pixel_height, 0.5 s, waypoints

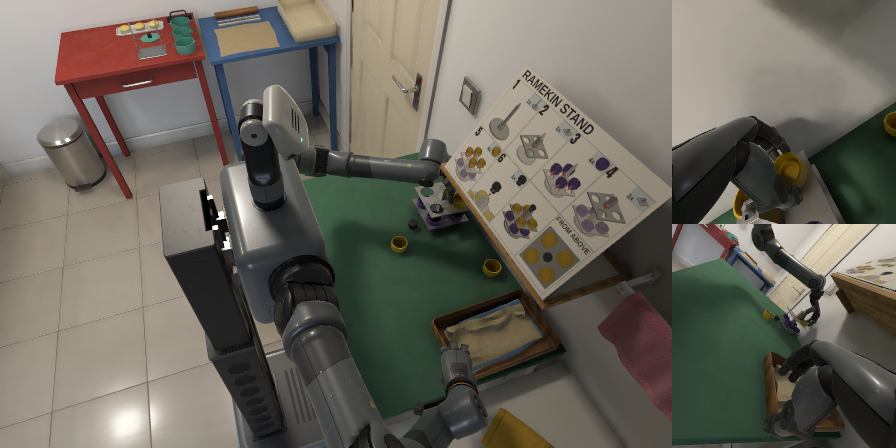R 260 1052 411, 14 96 23, 10 -25 96, 58, tips 17 10 124, 27 84 125, 6 84 124, -16 84 121. L 385 1026 965, 8 99 -8, -95 5 -32, 46, tips 17 -15 124, 26 -77 125, 6 -78 125, -15 -71 121. Base. Camera 1148, -1 77 64, 100 1 0

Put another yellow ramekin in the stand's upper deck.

R448370096500500500501t500500500i500500500m500500500r500500500 L459198114500500500485t500497500i500502500m500501499r500500500 B500500500
